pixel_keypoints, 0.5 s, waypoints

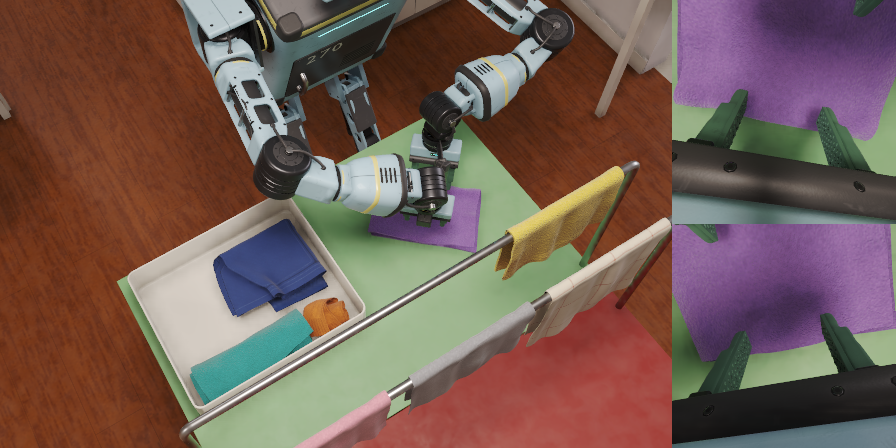R 204 -14 1747, 7 29 96, 98 17 -12, 70. L 225 -101 1797, 0 67 74, -98 -16 14, 69. Base. Camera 2372, -4 -49 -87

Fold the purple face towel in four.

R589478523567497521606506521 L598392520574444519611451520 B500500500
